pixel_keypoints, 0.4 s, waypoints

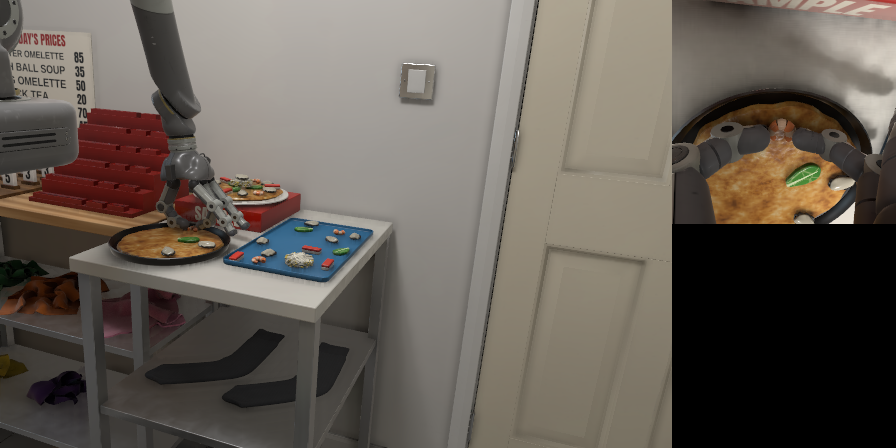R -322 9 1191, 7 97 23, 95 1 -31, 20, tips 0 -25 158, 30 112 167, 0 18 160, -30 112 166. Base. Camera 379, 6 -96 -27

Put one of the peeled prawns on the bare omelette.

R351420498348498500369499496t500491500i500504497m500510500r500504497 B500500500
